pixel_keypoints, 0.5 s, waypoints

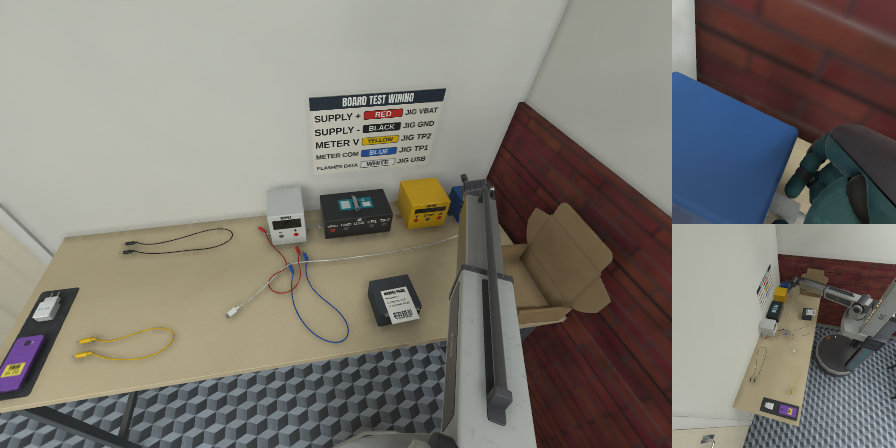R 496 -19 1149, -17 46 87, 98 1 19, 4, tips 17 29 104, 18 65 104, 7 33 72, -8 29 66, -17 31 58. Base. Head 0 46. Camera 849, 0 -69 -72

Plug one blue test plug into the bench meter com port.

R659461462635488467644487468t500501500i500501500m500504513r500500508l500500509 E499500
